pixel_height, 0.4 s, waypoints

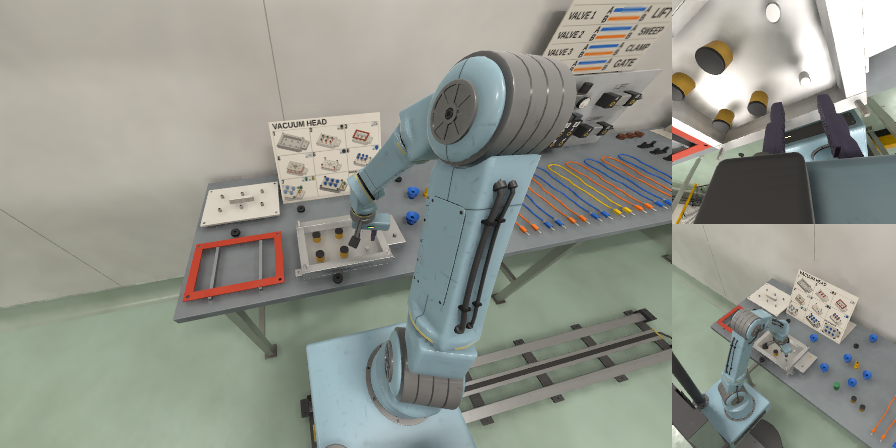R 74 541 429, 0 100 0, 100 0 -8, 34. Base. Camera 625, 0 75 66, 100 0 0

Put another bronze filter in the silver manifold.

R401223087500520501500
